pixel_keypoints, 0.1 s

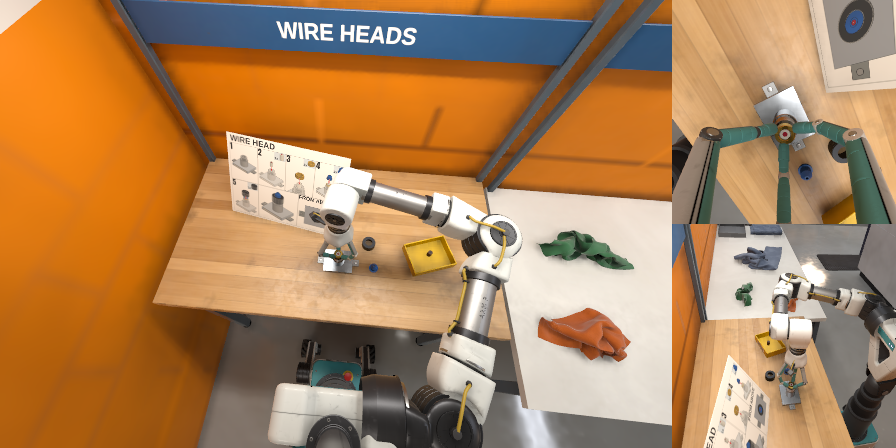R 7 97 881, 0 47 88, 88 -42 22, 22, tips 0 -16 198, 16 10 199, -15 8 199. Base. Head 5 62. Camera 905, 0 -47 -89

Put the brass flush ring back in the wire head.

R502521507498547508505541504t500512497i484490494m518490493 B500500500
